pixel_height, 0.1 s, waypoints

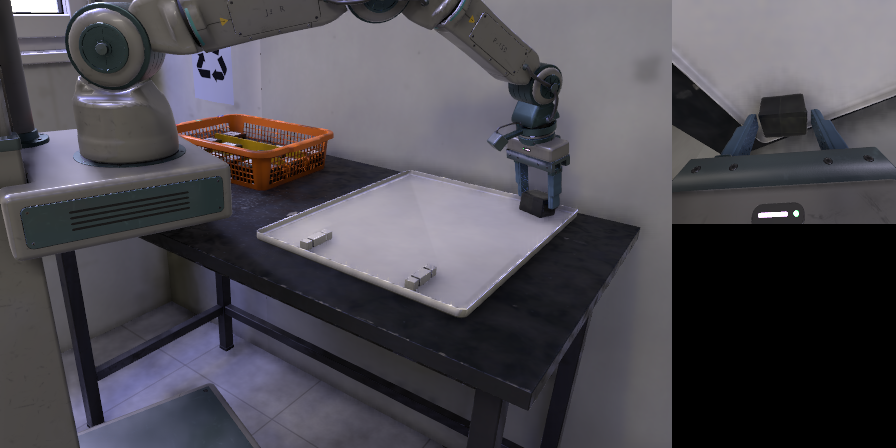R 403 338 991, 23 96 12, -46 0 89, 66. Base. Camera 379, 1 38 92, 100 -3 0

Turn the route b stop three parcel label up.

R537194041500500500485
